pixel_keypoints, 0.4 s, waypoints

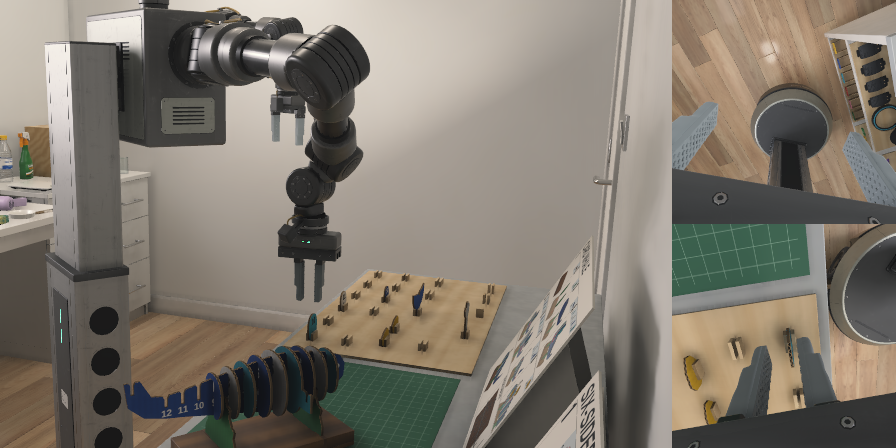R -51 133 1408, -2 98 19, -97 -7 24, 24. L -135 -235 2061, -3 98 20, 59 18 -79, 110. Base. Camera 515, 3 -98 -20

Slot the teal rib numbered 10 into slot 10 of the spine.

R479520530488611529467607531 L451307500463375500439369500 B500500500
